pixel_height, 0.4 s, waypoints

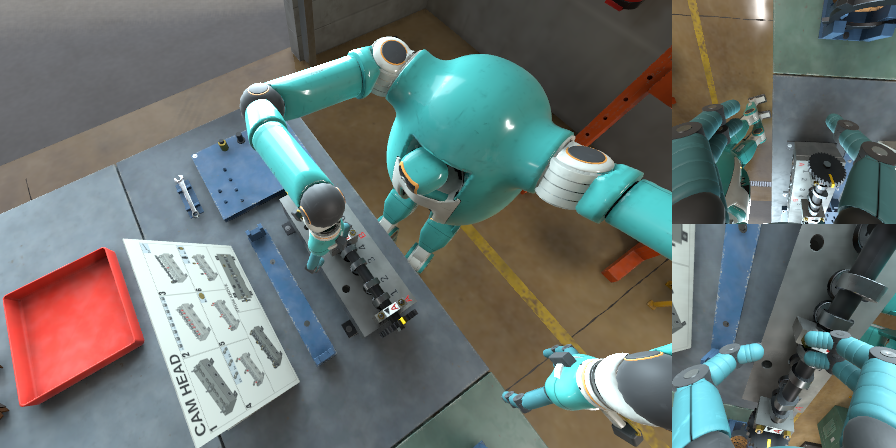R -25 669 229, 0 100 0, 56 0 83, 40, tips 0 -29 130, 12 28 130, -12 28 130. L 338 594 -28, 1 100 0, -85 1 -53, 95, tips 0 57 145, 12 -56 146, -12 -55 147. Base. Camera 822, -1 91 41, 100 1 0

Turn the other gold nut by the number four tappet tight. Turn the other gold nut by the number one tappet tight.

R327252149500500500501t500500499i500501500m500501500 L533377228500500500501t500500500i500500500m500500500
